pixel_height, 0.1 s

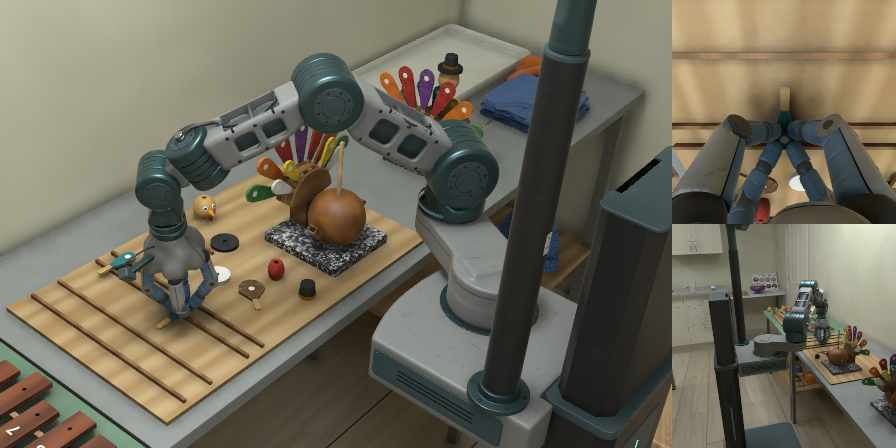R -197 1074 1340, 10 99 12, -10 -11 99, 16, tips 0 -18 158, 19 0 158, 0 18 157, -17 0 157. Base. Camera 1114, 3 56 83, 100 -6 0

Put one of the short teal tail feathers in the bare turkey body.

R182299040500501500499t500494499i503500498m500505499r494500499
